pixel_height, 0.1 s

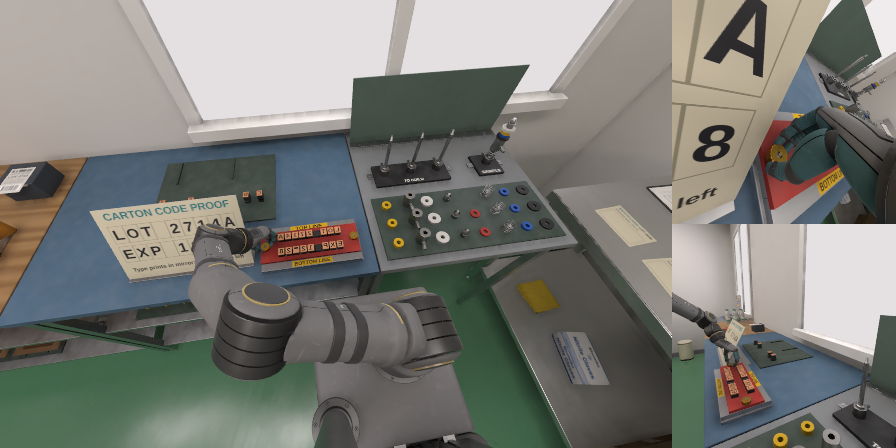R -212 660 345, -1 100 0, 65 1 76, 20, tips 11 22 104, 18 54 105, 4 55 105. Base. Head -9 57. Camera 705, 0 84 54, 100 0 0

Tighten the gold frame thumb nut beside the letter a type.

R264244047500479500501t500499500i500501500m500501500 B500500500
